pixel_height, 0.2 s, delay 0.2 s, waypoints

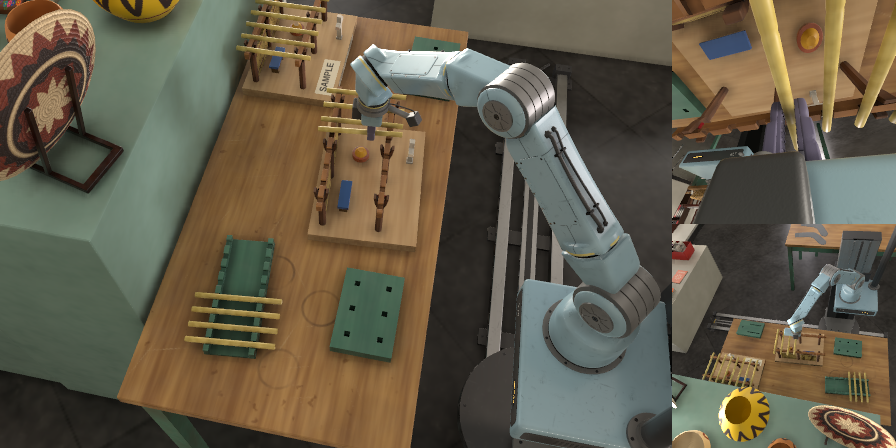R 75 1114 930, 0 100 0, 13 0 99, 11. Base. Camera 1294, 0 85 53, 100 0 0

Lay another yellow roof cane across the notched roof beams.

R370135170500500500489 B500500500
